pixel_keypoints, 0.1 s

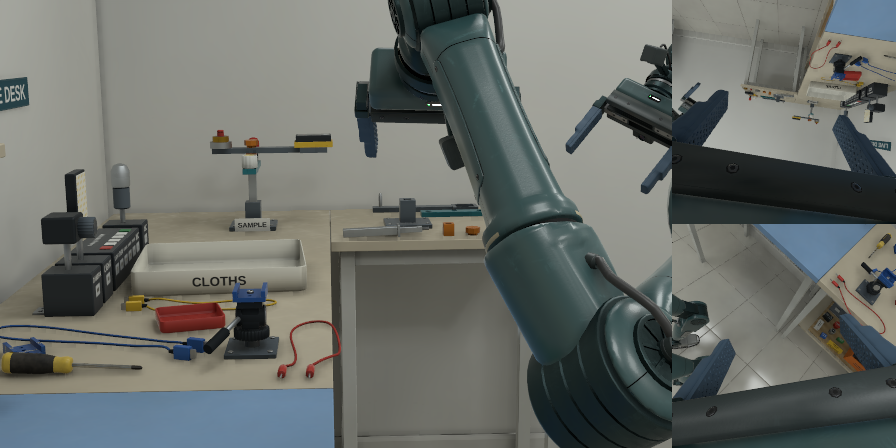R 379 -84 1332, -64 74 -22, -72 -49 49, 110. L 93 -74 894, 8 43 90, -99 -3 11, 110. Base. Camera 466, -2 -98 -18

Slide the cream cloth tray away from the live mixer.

R820316500 L600269500 B503496503
